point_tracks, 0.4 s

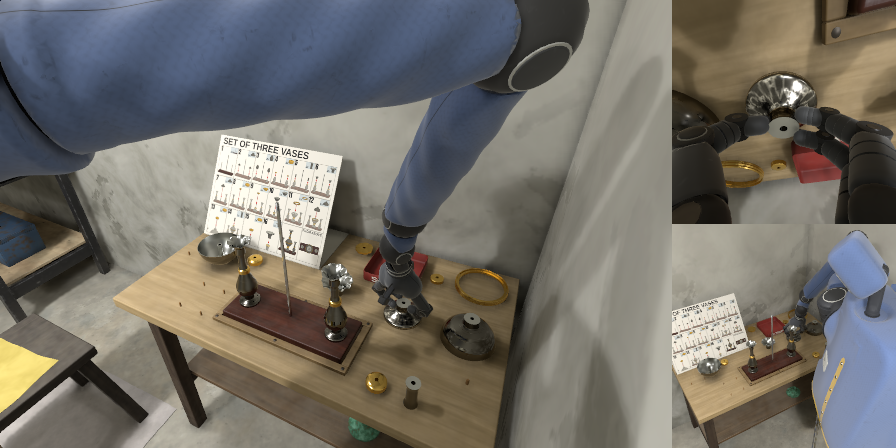R 179 218 1013, 18 64 75, -74 -41 53, 28, tips 0 -28 159, 15 22 160, -15 23 159. Base. Camera 1493, -2 -84 -54
0: (399.6, 280.8, 0.923)
1: (409.6, 309.2, 1.000)
2: (394.6, 299.8, 1.025)
3: (0.000, -0.028, 0.159)
4: (0.015, 0.022, 0.160)
5: (-0.015, 0.023, 0.159)
base: (0.000, 0.000, 0.000)

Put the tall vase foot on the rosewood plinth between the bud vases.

0: (397.1, 275.7, 0.903)
1: (405.1, 303.6, 0.984)
2: (394.6, 297.1, 1.001)
3: (0.000, -0.018, 0.155)
4: (0.015, 0.012, 0.156)
5: (-0.015, 0.016, 0.157)
